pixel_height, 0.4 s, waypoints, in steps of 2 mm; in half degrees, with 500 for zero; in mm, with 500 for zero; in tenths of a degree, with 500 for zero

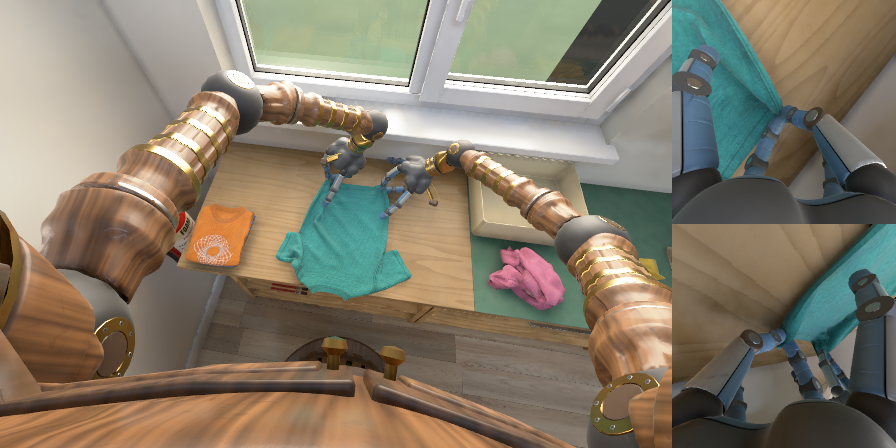R 179 892 619, -65 75 10, -74 -66 12, 0, tips 0 -10 180, 115 0 177, 0 9 180, -129 0 171. L -18 862 653, -43 90 7, -89 -43 14, 0, tips 0 9 180, 116 0 177, 0 -10 179, -116 0 176. Base. Camera 1765, 0 88 47, 100 0 0

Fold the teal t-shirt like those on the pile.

R385187436501501506501t500530479i500500500m499461470r500500499 L335178443503500518500t500470479i500500500m500538469r500500500 B500500500
